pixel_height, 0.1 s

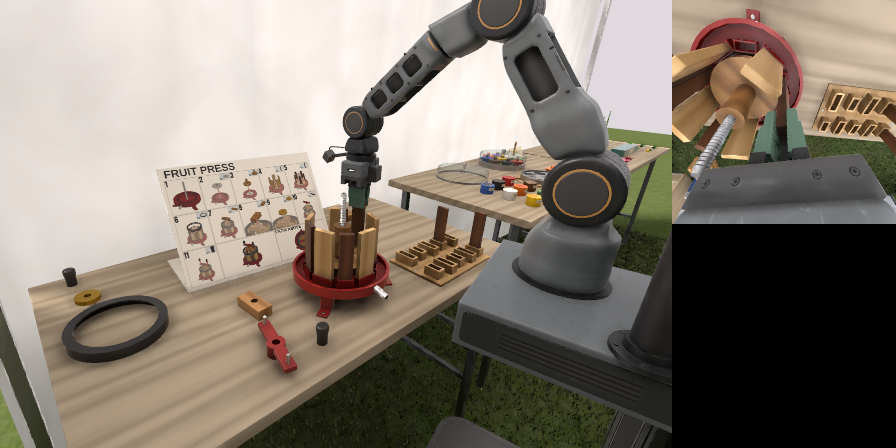R 64 297 863, 0 100 0, 51 0 86, 11. Base. Camera 500, 1 38 92, 100 -3 0

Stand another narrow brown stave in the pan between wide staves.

R358201201500500500496 B500500500
